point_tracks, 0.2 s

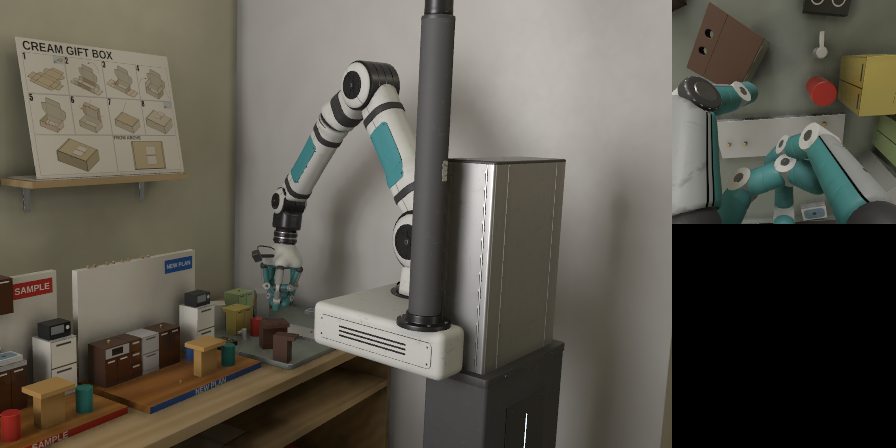R -144 195 1740, -11 99 4, 1 -4 100, 51, tips 0 -51 147, -14 4 121, 14 20 147, -14 20 147, 20 7 92. Base. Camera 534, 3 -99 -14
0: (282.5, 253.6, 1.735)
1: (276.1, 303.4, 1.705)
2: (278.7, 299.0, 1.776)
3: (0.000, -0.051, 0.147)
4: (-0.014, 0.004, 0.121)
5: (0.014, 0.020, 0.147)
6: (-0.014, 0.020, 0.147)
7: (0.020, 0.007, 0.092)
base: (0.000, 0.000, 0.000)

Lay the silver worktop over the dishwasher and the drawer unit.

0: (290.8, 258.0, 1.760)
1: (281.0, 306.7, 1.730)
2: (290.7, 303.4, 1.798)
4: (-0.016, 0.005, 0.118)
5: (0.015, 0.021, 0.147)
6: (-0.015, 0.020, 0.147)
7: (0.020, 0.007, 0.094)
